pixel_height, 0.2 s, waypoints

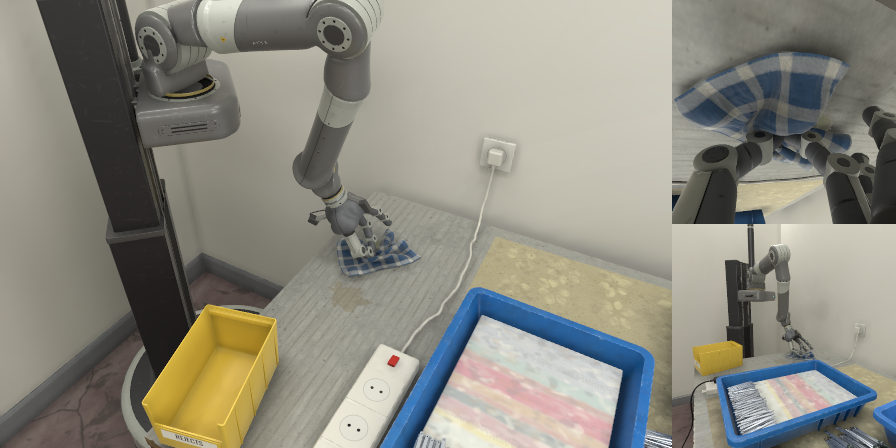R 86 833 1005, 48 88 3, 23 -16 96, 0, tips 0 -12 176, 30 94 176, 0 8 179, -30 94 176. Camera 861, 0 60 80, 100 0 0

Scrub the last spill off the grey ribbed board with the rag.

R384246024500500501500t500530483m500454467
